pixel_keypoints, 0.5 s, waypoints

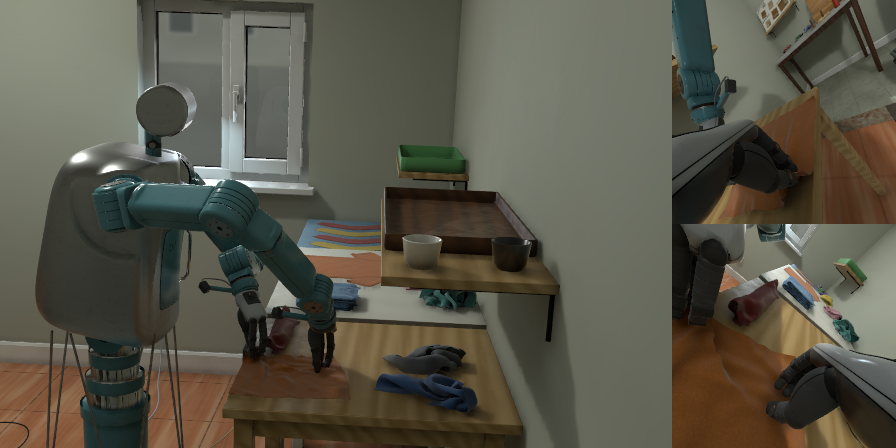R -36 318 1868, -4 98 20, 26 -18 95, 18, tips 17 31 124, 21 63 125, 4 64 125. L -190 292 1896, 4 100 9, -53 -5 85, 0, tips 13 -39 125, 21 -49 125, 4 -50 126. Base. Camera 710, 4 -98 -21

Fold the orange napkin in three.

R485634500480715498486704502t499499500i500501500m500500500 L409611502409686502413689502t504476491i499514494m501508496 B500500500
